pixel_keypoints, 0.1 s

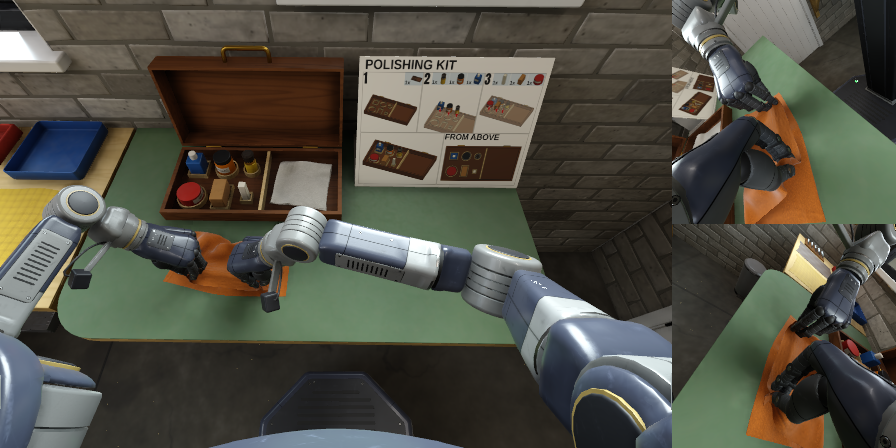R -167 118 678, 0 52 85, -98 -16 9, 0, tips 15 33 123, 23 45 124, 6 43 124, -10 43 56, -22 42 51. L -306 103 687, 0 52 86, -100 -4 2, 0, tips 15 -38 125, 23 -51 125, 7 -50 126, -10 -43 56, -22 -42 51. Base. Head 0 59. Camera 676, 0 -52 -86

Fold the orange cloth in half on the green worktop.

R406553505424590505415587505t505531486i495486493m498488491r500500501l501499501 L330539504350576504362577503t504464483i497515493m497518489r500500499l501501500 B500500500
